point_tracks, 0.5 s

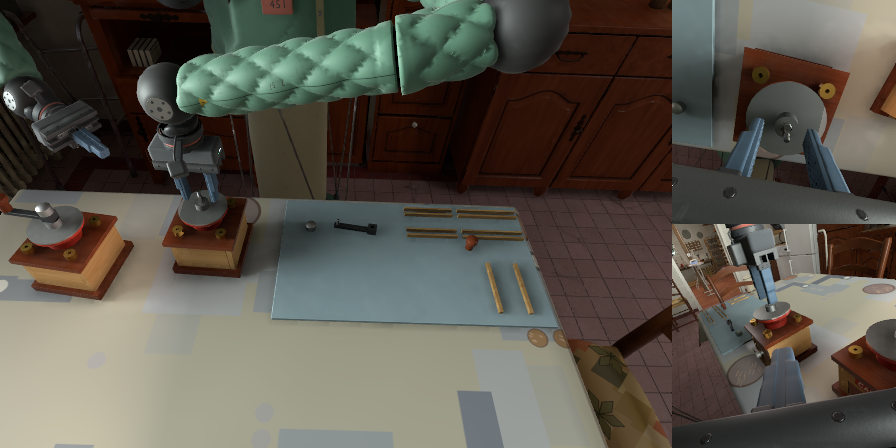R -475 -149 817, 81 56 -16, -54 62 -57, 0. L -256 -58 761, -3 66 75, -100 -7 2, 42. Base. Camera 716, 3 -66 -75
0: (58.9, 118.7, 0.836)
1: (104.7, 147.1, 0.822)
2: (96.0, 152.2, 0.811)
10: (183.3, 140.7, 0.671)
11: (182.9, 191.3, 0.762)
12: (215.6, 193.5, 0.761)
base: (0.000, 0.000, 0.000)

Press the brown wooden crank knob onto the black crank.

10: (201.9, 115.0, 0.635)
11: (199.0, 171.5, 0.725)
12: (233.6, 173.4, 0.725)
